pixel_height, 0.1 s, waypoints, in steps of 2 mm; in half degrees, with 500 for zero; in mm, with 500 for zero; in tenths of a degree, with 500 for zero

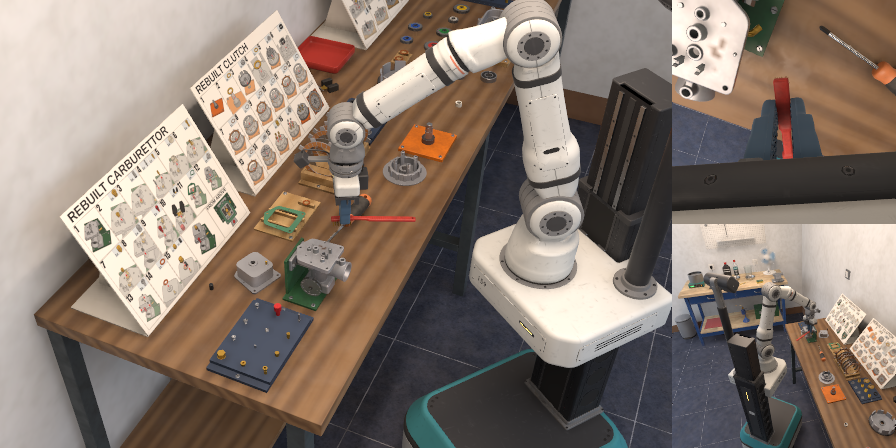R 21 1117 1309, 0 100 1, -8 -1 100, 11. Base. Camera 2119, 0 66 75, 100 0 0

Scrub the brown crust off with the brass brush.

R340215504500510500489 B500500500
